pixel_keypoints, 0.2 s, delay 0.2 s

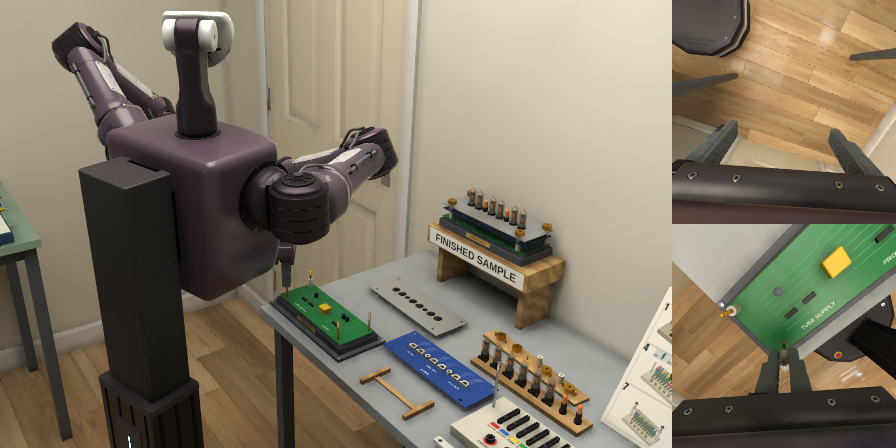R -123 141 1737, -1 91 42, -2 42 -91, 11. L -456 -35 1901, -1 91 42, -77 -27 57, 110. Base. Camera 1741, 1 -91 -42

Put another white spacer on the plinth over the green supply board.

R450532507451592504451598509 L329418502319471502349489502 B500500500
